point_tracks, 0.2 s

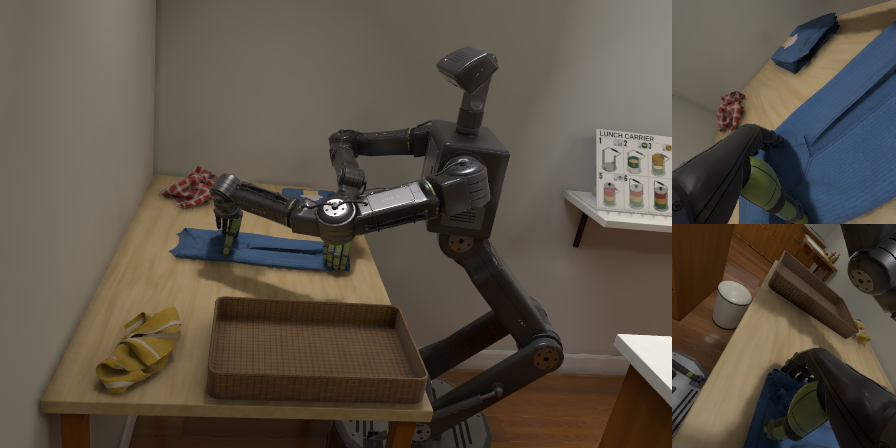R 17 94 1629, -13 91 40, -13 39 -91, 70, tips 15 5 125, 21 90 125, 4 90 125, -12 90 121, -27 90 109. L -289 51 1625, -20 89 41, -2 41 -91, 96, tips 15 10 124, 21 -103 125, 4 -104 125, -12 -104 122, -28 -100 105. Base. Camera 722, 13 -92 -38
0: (347.3, 217.4, 1.581)
1: (343.2, 250.2, 1.670)
2: (339.1, 264.7, 1.588)
3: (0.015, 0.005, 0.125)
4: (0.021, 0.090, 0.125)
5: (0.004, 0.090, 0.125)
6: (-0.012, 0.090, 0.121)
7: (-0.027, 0.090, 0.109)
10: (235.0, 201.8, 1.576)
11: (225.1, 251.3, 1.572)
12: (233.0, 232.5, 1.678)
13: (0.015, 0.010, 0.124)
14: (0.021, -0.103, 0.125)
15: (0.004, -0.104, 0.125)
16: (-0.012, -0.104, 0.122)
17: (-0.028, -0.100, 0.105)
base: (0.000, 0.000, 0.000)

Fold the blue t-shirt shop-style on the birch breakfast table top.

0: (348.3, 210.3, 1.573)
1: (344.1, 243.8, 1.662)
2: (340.2, 257.8, 1.580)
3: (0.016, 0.004, 0.125)
5: (0.004, 0.089, 0.125)
7: (-0.027, 0.092, 0.109)
10: (235.5, 194.5, 1.568)
11: (225.5, 244.2, 1.564)
12: (233.4, 225.7, 1.670)
14: (0.021, -0.103, 0.124)
15: (0.004, -0.105, 0.125)
17: (-0.028, -0.102, 0.104)
